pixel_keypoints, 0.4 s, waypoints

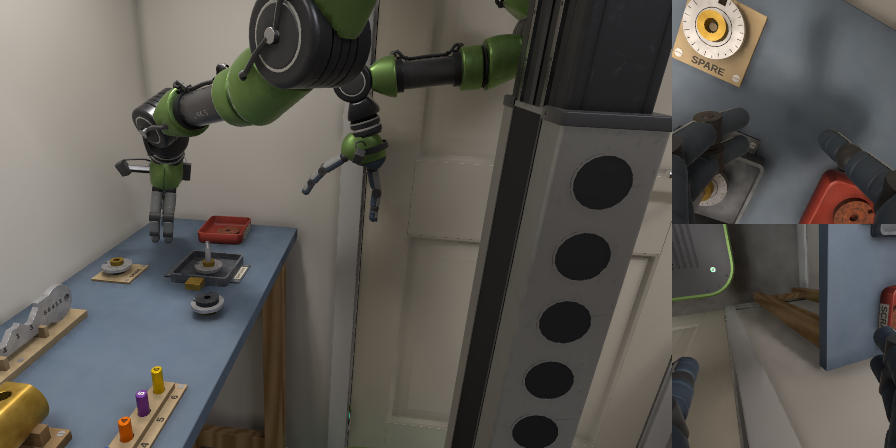R 11 -48 892, -38 85 36, -92 -39 -5, 126, tips 0 -75 146, 12 74 147, -12 74 147. L -334 7 844, -18 92 35, -24 -38 89, 51, tips 0 35 145, 12 -34 147, -12 -34 147. Base. Camera 385, 4 -93 -36

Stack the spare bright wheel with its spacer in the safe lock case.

R528384500i500500500m500500500 L269435406278522409281542416t500502500i500499500m500499500 B500500500
